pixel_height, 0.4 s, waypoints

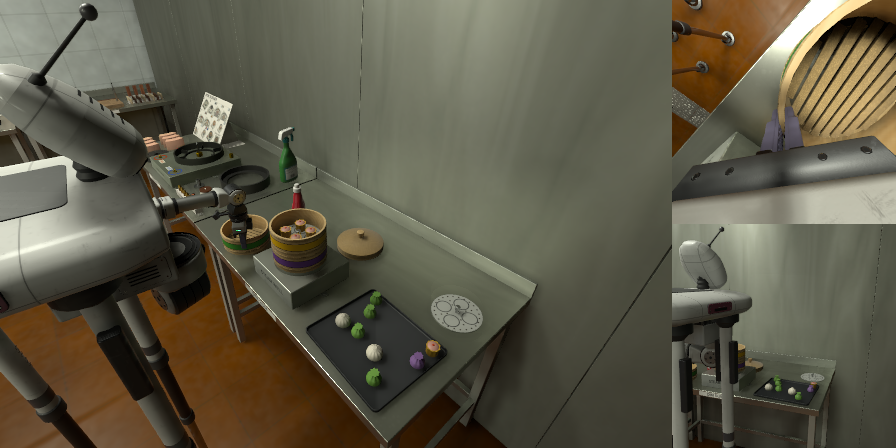R -367 814 1077, 0 100 0, -17 0 99, 5. Base. Camera 872, 0 56 83, 100 1 0

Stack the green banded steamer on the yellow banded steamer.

R242232112500506501495 B500500500
